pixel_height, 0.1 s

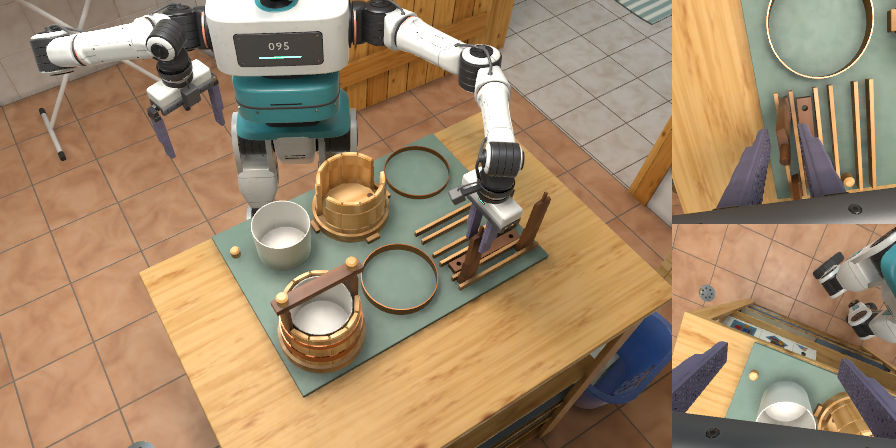R -339 1003 973, 0 100 0, 71 0 70, 128. L 279 1098 744, 0 100 0, -51 -1 86, 33. Base. Camera 1282, -2 81 58, 100 2 0

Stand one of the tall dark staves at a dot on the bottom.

R194134279 L475247153500500500500 B500500500
